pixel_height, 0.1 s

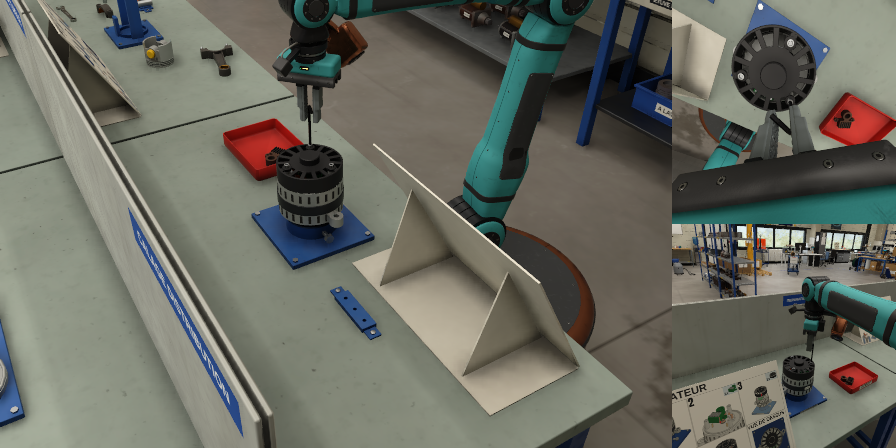R -53 641 1175, 0 100 -1, -95 0 31, 15. Base. Camera 894, 0 61 79, 100 1 0

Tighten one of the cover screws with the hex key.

R307114252500543500485 B500500500
